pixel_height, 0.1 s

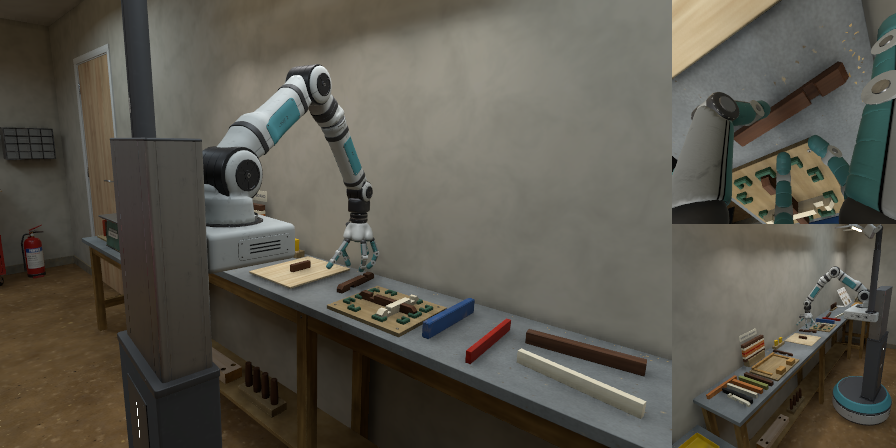R 79 410 1362, 0 100 -1, 80 0 -60, 58, tips 0 -37 146, 113 -37 129, 22 30 146, -22 30 147, -112 -37 130. Base. Camera 484, 0 19 98, 100 -1 0

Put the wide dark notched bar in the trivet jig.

R356265067501500500499t500501500i500500500m500499500r500500500l499500499 B500500500
